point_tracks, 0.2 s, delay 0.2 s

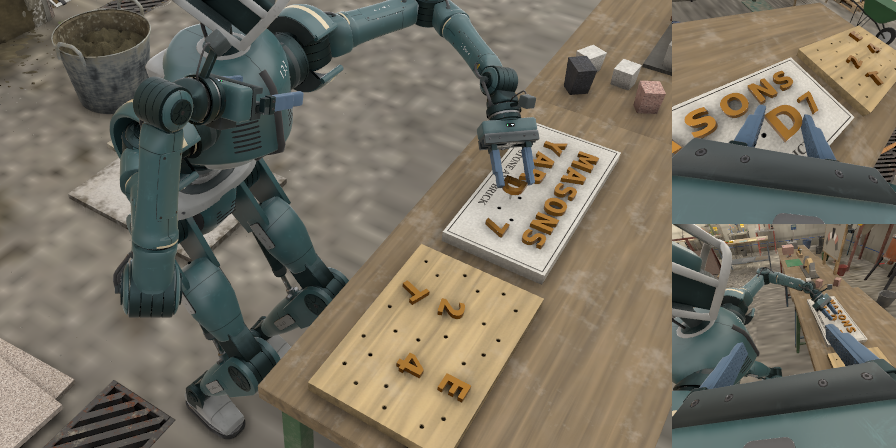R -109 -205 1151, 57 -23 79, 82 30 -50, 110. L 356 -88 1489, 11 97 -20, -99 9 -11, 51. Base. Camera 1020, 1 -72 -69
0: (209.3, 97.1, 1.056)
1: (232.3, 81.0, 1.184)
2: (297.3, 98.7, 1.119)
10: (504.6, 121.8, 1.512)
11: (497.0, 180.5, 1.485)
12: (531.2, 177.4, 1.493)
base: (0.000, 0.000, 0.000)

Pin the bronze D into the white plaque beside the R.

0: (209.4, 97.2, 1.056)
1: (232.3, 81.1, 1.184)
2: (297.4, 98.7, 1.119)
10: (515.9, 117.0, 1.546)
11: (509.9, 174.0, 1.519)
12: (538.9, 171.8, 1.525)
